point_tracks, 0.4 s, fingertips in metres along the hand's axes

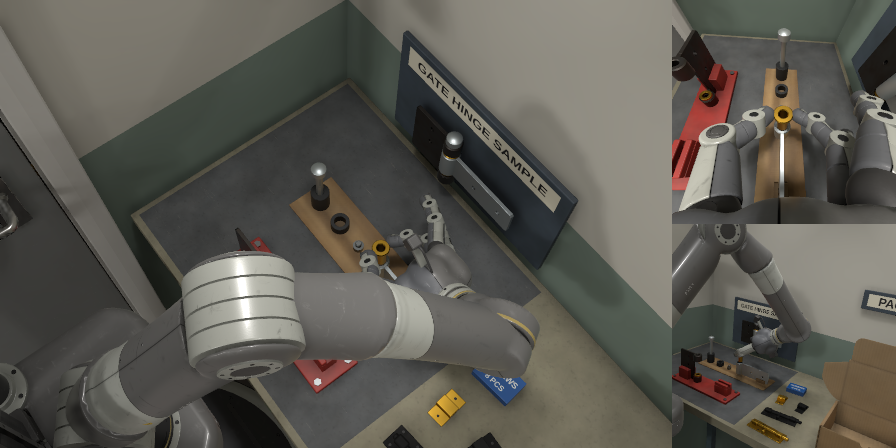R 74 41 1225, -45 -36 81, 82 -53 22, 22, tips 0 -25 176, 30 95 176, 0 21 178, -30 96 176. Camera 1227, -1 -44 -90
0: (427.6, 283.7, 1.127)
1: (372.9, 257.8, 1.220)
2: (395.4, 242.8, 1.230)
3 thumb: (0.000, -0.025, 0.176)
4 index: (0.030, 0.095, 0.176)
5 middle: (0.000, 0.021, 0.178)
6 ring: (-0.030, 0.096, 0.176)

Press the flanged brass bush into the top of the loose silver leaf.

0: (427.4, 283.5, 1.127)
1: (376.8, 255.0, 1.222)
2: (391.3, 245.3, 1.228)
3 thumb: (0.000, -0.018, 0.174)
5 middle: (0.000, 0.010, 0.176)
